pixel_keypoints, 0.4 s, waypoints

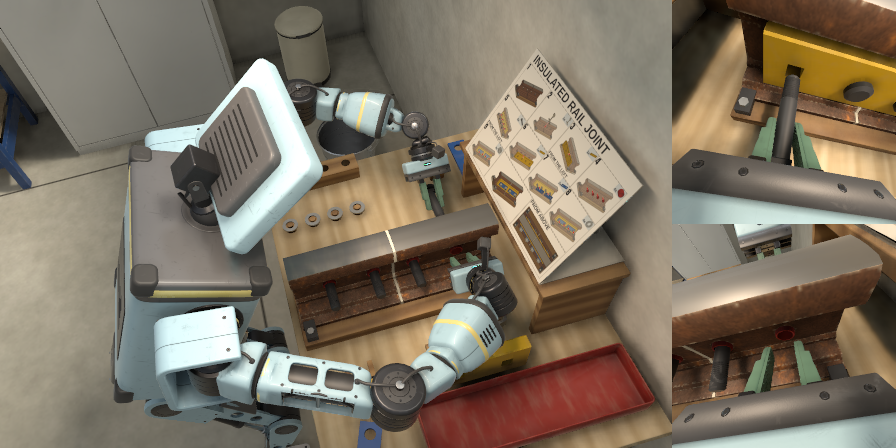R 297 86 1393, -12 -28 95, 97 -26 5, 29. L 256 -52 1530, 25 96 13, -96 26 -7, 23. Base. Camera 1316, -12 -60 -79

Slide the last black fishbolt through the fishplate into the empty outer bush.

R641580507 L586404498592473498603468498 B500500500
